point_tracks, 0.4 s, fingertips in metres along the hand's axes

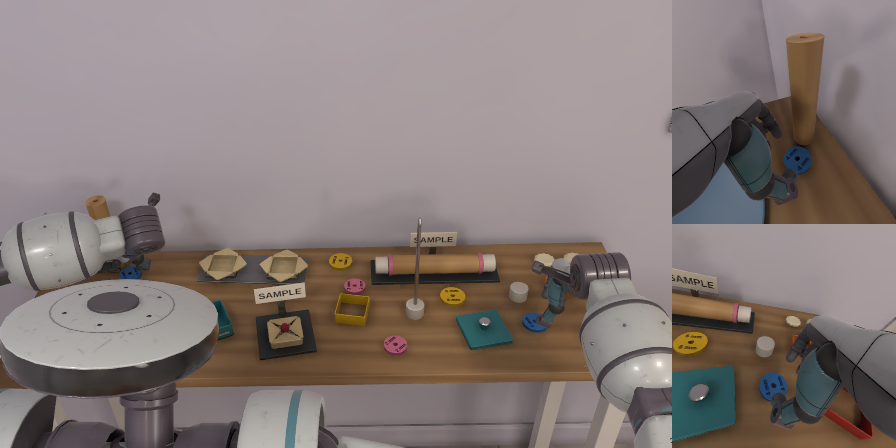R 441 177 1367, -21 72 66, 37 -57 74, 38, tips 22 18 143, 22 98 145, 9 54 93. L -501 102 1522, 4 49 87, 100 0 -5, 38, tips 23 -18 143, 22 -98 145, 9 -54 93. Camera 1015, -3 -81 -59
0: (568.0, 268.2, 1.288)
1: (541.1, 315.6, 1.346)
2: (544.6, 297.6, 1.388)
3 thumb: (0.022, 0.018, 0.143)
4 index: (0.022, 0.098, 0.145)
5 middle: (0.009, 0.054, 0.093)
10: (104.6, 242.9, 1.418)
11: (134.6, 266.3, 1.521)
12: (110.6, 266.1, 1.524)
13 thumb: (0.023, -0.018, 0.143)
14 index: (0.022, -0.098, 0.145)
15 middle: (0.009, -0.054, 0.093)

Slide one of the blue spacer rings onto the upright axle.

0: (568.4, 268.5, 1.287)
1: (541.3, 315.9, 1.345)
2: (544.9, 297.8, 1.388)
3 thumb: (0.022, 0.017, 0.143)
5 middle: (0.008, 0.054, 0.094)
10: (104.9, 243.3, 1.422)
11: (134.8, 266.2, 1.526)
12: (110.6, 266.4, 1.528)
15 middle: (0.009, -0.055, 0.093)
